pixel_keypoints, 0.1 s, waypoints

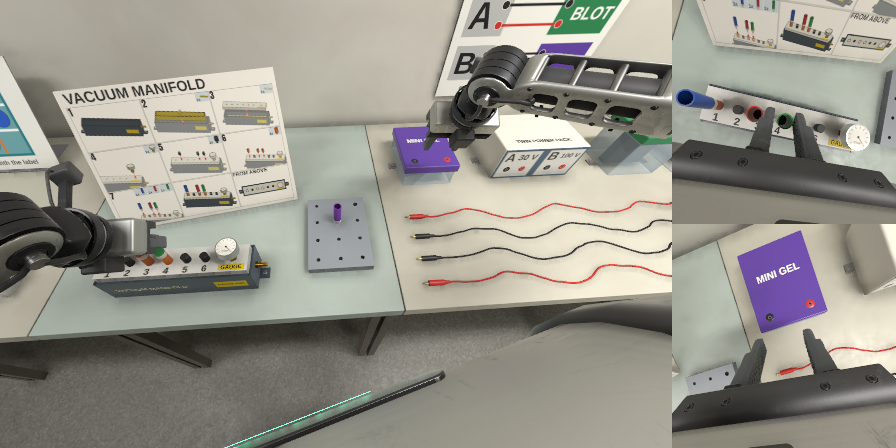R 227 -171 585, 2 15 99, 100 3 -2, 50. L -319 32 463, -5 11 99, 100 -7 5, 25. Base. Head -18 54. Camera 538, 0 -59 -81

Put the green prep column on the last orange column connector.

R629334500 L248517479324521485297524485 B500500500
